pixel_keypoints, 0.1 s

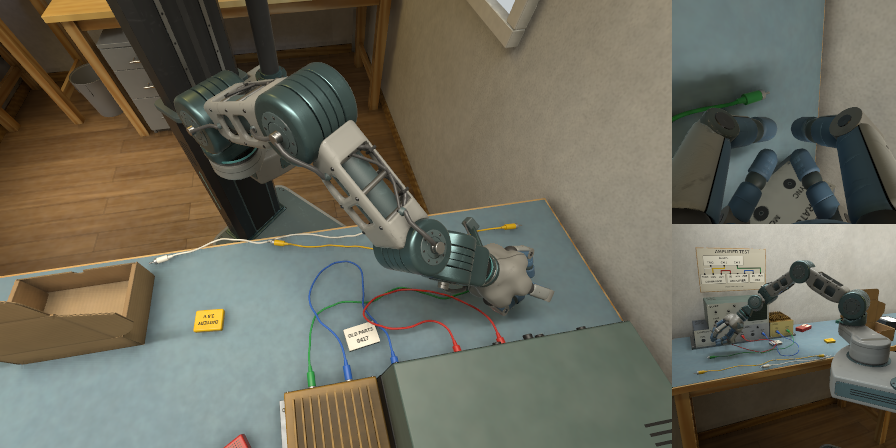R 363 116 608, 77 26 59, 53 27 -81, 26, tips 0 -22 158, 23 0 157, 0 22 158, -23 0 157. Base. Camera 664, -1 -53 -85

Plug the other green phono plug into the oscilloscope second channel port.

R655571503674580499694593507i500500500m500500500r500500500 B500500500
